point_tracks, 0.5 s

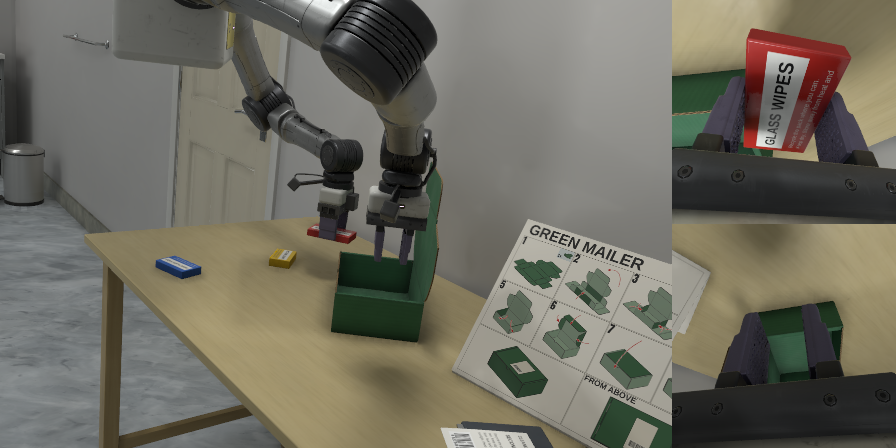R 90 48 1106, -12 96 27, -99 -12 1, 30. L -8 15 1534, -11 96 27, 33 -22 92, 57. Base. Camera 542, 11 -96 -27
0: (400.3, 180.7, 1.074)
1: (405.2, 253.9, 1.106)
2: (374.7, 250.1, 1.107)
10: (337.8, 178.0, 1.502)
11: (337.2, 225.8, 1.569)
12: (325.9, 233.5, 1.498)
base: (0.000, 0.000, 0.000)

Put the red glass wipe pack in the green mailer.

0: (400.4, 180.8, 1.074)
1: (405.2, 254.0, 1.106)
2: (374.7, 250.2, 1.106)
10: (374.0, 191.2, 1.415)
11: (367.8, 240.6, 1.483)
12: (365.2, 250.5, 1.412)
